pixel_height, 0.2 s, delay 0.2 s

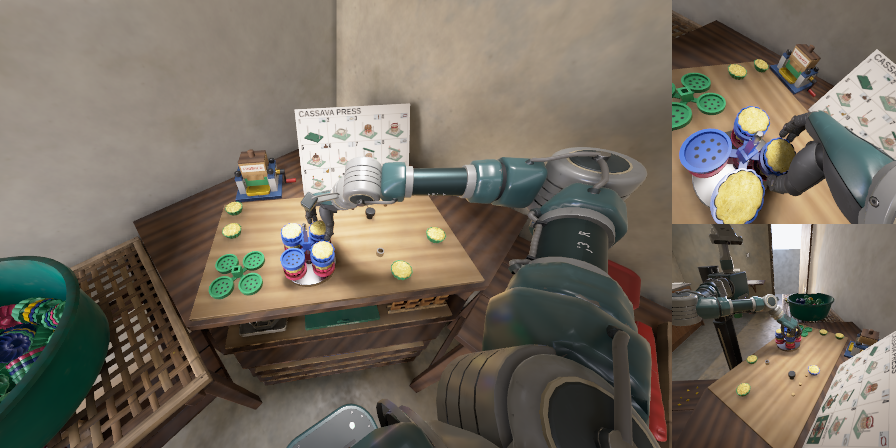R -44 438 406, -12 99 -8, -55 0 84, 61, tips 14 8 124, 24 84 125, 7 84 125, -10 41 60, -21 39 55. Base. Head -28 46. Camera 554, 0 72 69, 100 0 0

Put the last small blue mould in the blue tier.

R320217141501500499503t501499500i500501500m500502500r500498504l500500503 B500500500 E500500
